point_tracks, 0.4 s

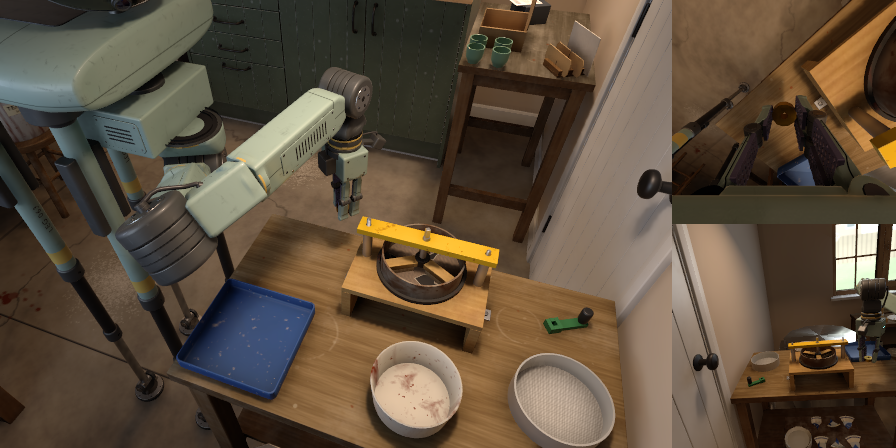R 15 -41 905, 0 71 71, 50 61 -61, 28. Base. Camera 1541, -1 -70 -71
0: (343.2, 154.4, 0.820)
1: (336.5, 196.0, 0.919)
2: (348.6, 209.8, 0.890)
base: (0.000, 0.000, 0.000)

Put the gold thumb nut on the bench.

0: (343.1, 170.0, 0.846)
1: (340.1, 209.4, 0.945)
2: (344.5, 222.4, 0.917)
